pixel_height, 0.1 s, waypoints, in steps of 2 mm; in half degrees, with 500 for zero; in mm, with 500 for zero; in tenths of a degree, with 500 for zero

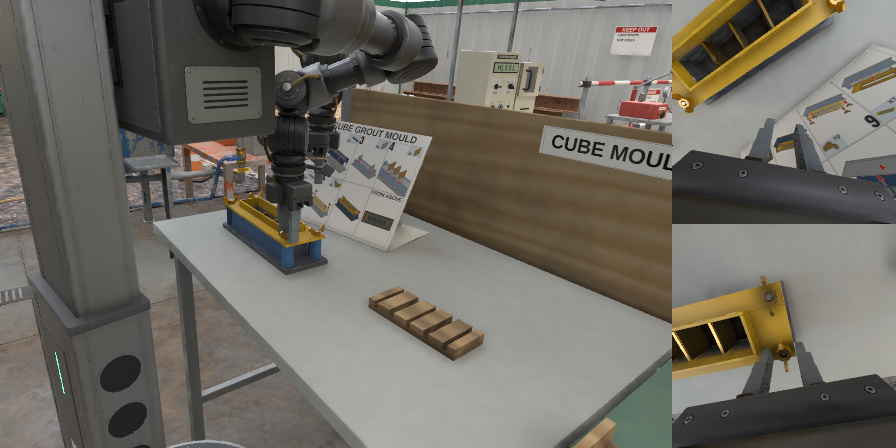R -86 369 902, 0 100 0, 59 0 -81, 32. L -29 304 1126, 0 100 0, 13 0 99, 28. Base. Camera 1277, 1 36 93, 100 -4 0

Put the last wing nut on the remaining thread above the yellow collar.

R289232454500500500506 L319176486501499500500 B500500500
